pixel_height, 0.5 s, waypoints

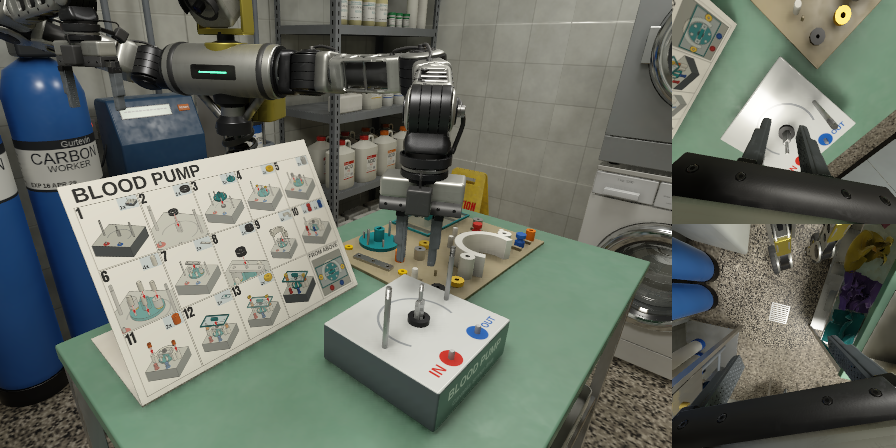R -505 126 918, 0 100 0, 96 0 -29, 110. L 122 288 552, 0 100 -1, 95 -1 -31, 34. Base. Camera 440, 0 40 92, 100 -1 0

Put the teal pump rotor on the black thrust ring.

R096102314 L391224114501536501500
